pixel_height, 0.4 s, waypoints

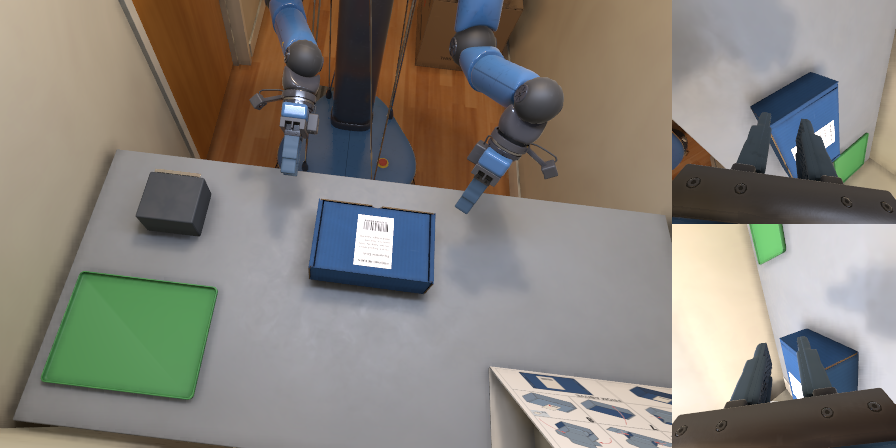R -59 756 463, -11 42 -90, 5 91 42, 30. L 293 745 391, -32 85 -42, -51 -53 -68, 30. Base. Camera 896, 4 91 41, 100 -5 0

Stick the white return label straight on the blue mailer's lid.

done
